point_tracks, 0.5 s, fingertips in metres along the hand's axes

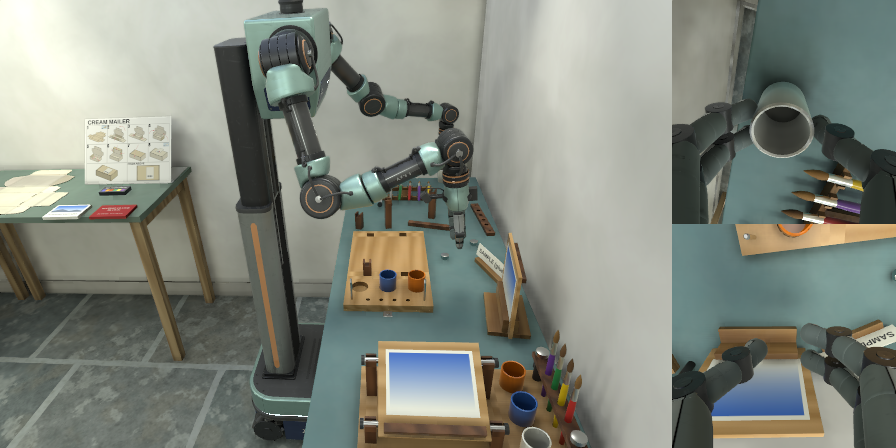R 300 34 1099, 17 87 47, 16 -49 86, 25, tips 0 -22 146, 12 21 147, -12 21 147. L 443 -221 1839, 6 88 47, 10 47 -88, 39, tips 0 28 145, 12 -28 147, -12 -28 147. Base. Camera 767, -6 -88 -48
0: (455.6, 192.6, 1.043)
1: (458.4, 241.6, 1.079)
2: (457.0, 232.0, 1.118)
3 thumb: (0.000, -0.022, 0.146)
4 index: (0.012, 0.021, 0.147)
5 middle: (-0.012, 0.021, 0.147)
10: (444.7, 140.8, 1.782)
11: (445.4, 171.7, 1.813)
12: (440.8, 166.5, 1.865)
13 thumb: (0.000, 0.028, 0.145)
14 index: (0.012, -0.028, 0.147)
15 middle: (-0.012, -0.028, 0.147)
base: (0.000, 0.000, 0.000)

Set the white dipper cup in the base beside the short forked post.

0: (452.3, 184.4, 1.045)
1: (456.9, 235.6, 1.064)
2: (459.7, 228.2, 1.103)
10: (437.8, 133.6, 1.759)
11: (438.1, 164.5, 1.793)
12: (433.7, 161.1, 1.832)
13 thumb: (0.000, 0.014, 0.142)
14 index: (0.012, -0.017, 0.144)
15 middle: (-0.012, -0.017, 0.144)
